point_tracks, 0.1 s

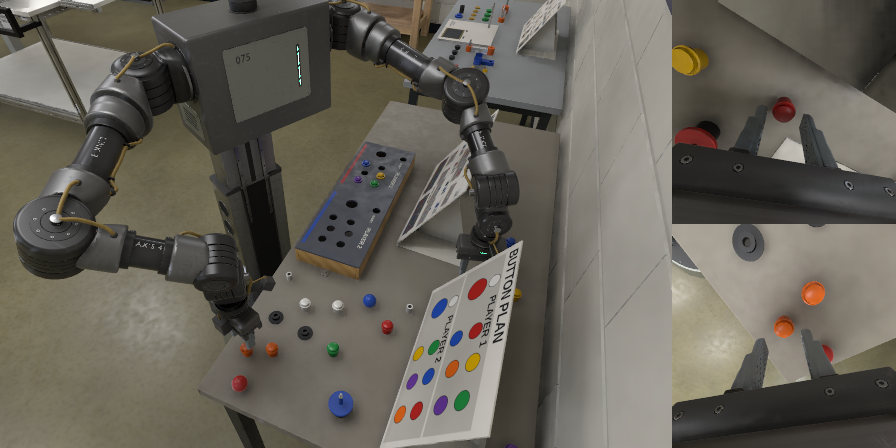R -209 253 932, 1 71 71, 76 45 -47, 40. L 356 127 1087, 1 70 71, -99 -9 10, 40. Base. Camera 907, -1 -71 -70
0: (231.9, 305.4, 0.847)
1: (233.2, 328.1, 0.946)
2: (250.9, 343.7, 0.918)
10: (482.3, 240.7, 1.002)
11: (459.5, 270.4, 1.090)
12: (482.9, 272.7, 1.084)
base: (0.000, 0.000, 0.000)

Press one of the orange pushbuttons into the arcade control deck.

0: (231.7, 305.5, 0.847)
1: (233.0, 328.2, 0.946)
2: (250.7, 343.7, 0.918)
10: (481.4, 243.3, 1.007)
11: (458.9, 272.6, 1.096)
12: (482.2, 275.0, 1.089)
